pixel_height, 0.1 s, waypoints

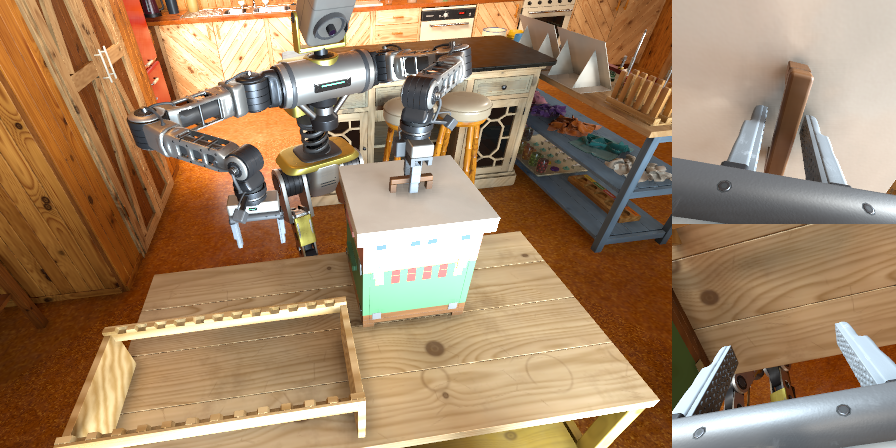R -203 576 685, 0 100 0, -99 0 -13, 90. L 155 469 745, 0 100 -1, 13 -1 -99, 32. Base. Camera 821, -2 62 79, 100 4 0

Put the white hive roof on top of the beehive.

R260239245499500500500 L410178362501500499499 B500500500
